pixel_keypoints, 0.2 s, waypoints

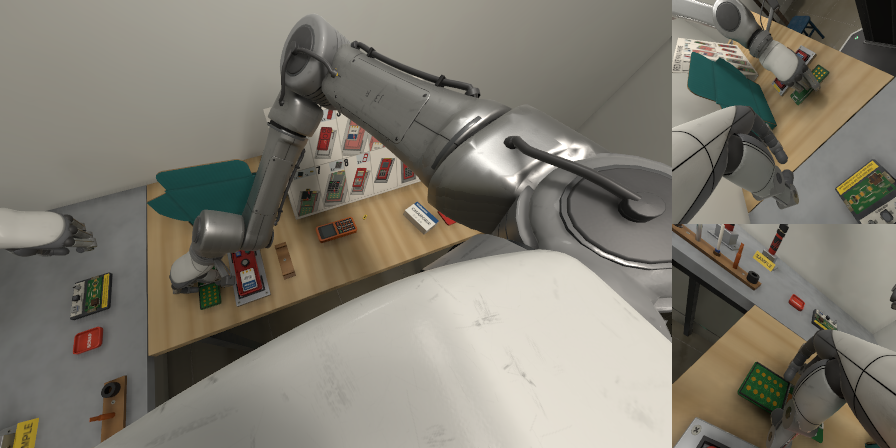R -322 157 635, 0 49 87, -95 26 -15, 26, tips 15 20 122, 17 76 124, 7 48 70, -11 45 62. L -541 54 524, -30 33 89, -91 17 -37, 2, tips 17 -37 122, 19 -64 124, 7 -47 81, -11 -43 71. Base. Head -29 60. Camera 1441, 0 -50 -87

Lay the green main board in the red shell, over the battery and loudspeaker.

R345564479378586480365591484t500505499i501495499m500499501r500500500 L194512500230539498248535502t500499500i500500500m500500500r500500500
